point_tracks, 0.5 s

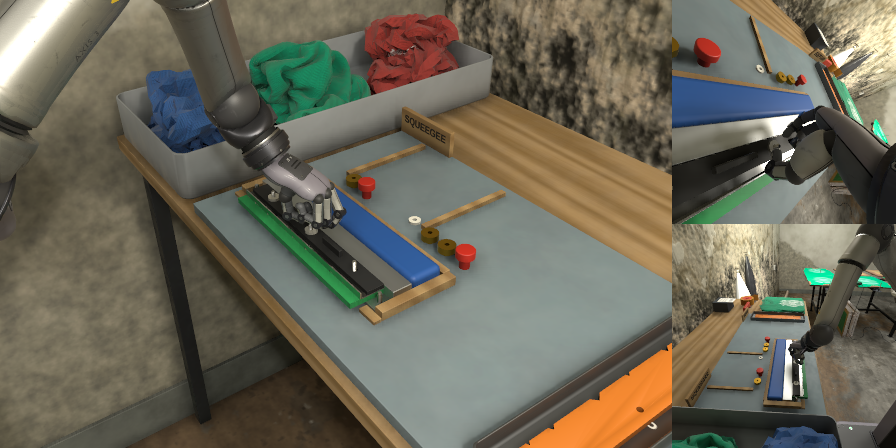R -32 4 936, 3 82 57, 92 19 -33, 12, tips 14 22 91, 14 57 92, 6 37 62, -9 34 55. Base. Camera 582, -3 -82 -57
0: (307.0, 148.9, 0.868)
1: (301.0, 223.4, 0.942)
2: (322.1, 227.9, 0.931)
3: (0.014, 0.022, 0.091)
4: (0.014, 0.057, 0.092)
5: (0.006, 0.037, 0.062)
6: (-0.009, 0.034, 0.055)
base: (0.000, 0.000, 0.000)

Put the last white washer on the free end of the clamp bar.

0: (306.4, 140.7, 0.861)
1: (300.3, 216.5, 0.934)
2: (321.6, 221.0, 0.924)
5: (0.006, 0.037, 0.061)
6: (-0.008, 0.034, 0.055)
